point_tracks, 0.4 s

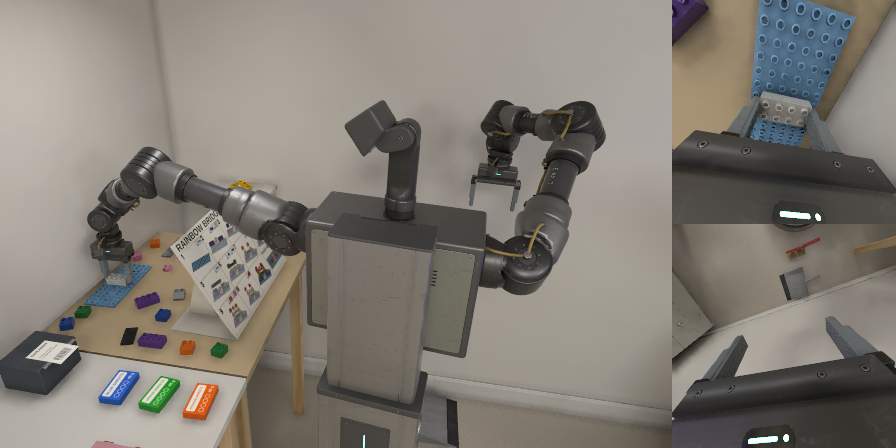R 479 -61 1442, -1 89 45, -95 -15 26, 110. L -671 164 1444, -2 89 45, -99 -8 12, 62. Base. Camera 833, 1 -89 -45
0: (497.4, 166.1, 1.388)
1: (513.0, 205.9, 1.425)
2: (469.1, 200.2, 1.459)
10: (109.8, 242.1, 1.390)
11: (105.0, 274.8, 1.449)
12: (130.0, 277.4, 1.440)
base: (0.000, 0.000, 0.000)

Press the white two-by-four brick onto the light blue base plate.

0: (497.5, 166.1, 1.388)
1: (513.1, 206.0, 1.425)
2: (469.1, 200.2, 1.459)
10: (110.5, 242.0, 1.392)
11: (107.2, 274.9, 1.450)
12: (129.1, 277.1, 1.442)
